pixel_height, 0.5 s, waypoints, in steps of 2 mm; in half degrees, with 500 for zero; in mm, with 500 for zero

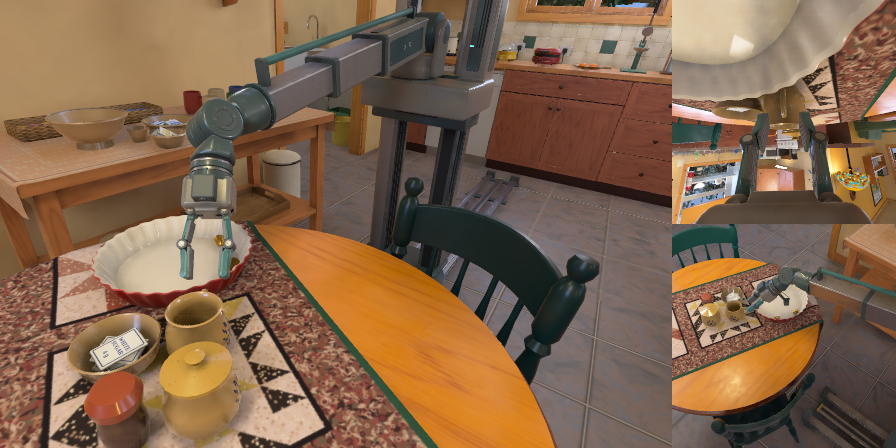R -173 319 453, 7 71 -70, 100 0 9, 39. Camera 1155, 2 47 88, 100 -4 0

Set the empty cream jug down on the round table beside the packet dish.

R205208455500500500557
